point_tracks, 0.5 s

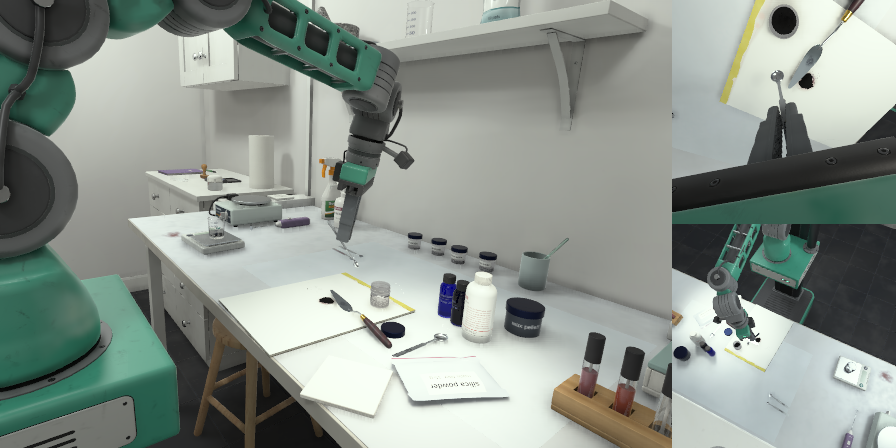R 17 20 811, -21 92 32, -26 26 -93, 8. Camera 348, 4 -97 -24
0: (357.6, 174.4, 0.773)
1: (345.2, 231.0, 0.823)
2: (341.9, 234.9, 0.798)

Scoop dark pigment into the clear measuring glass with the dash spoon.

0: (377.6, 183.1, 0.754)
1: (365.7, 242.8, 0.796)
2: (363.3, 245.5, 0.777)
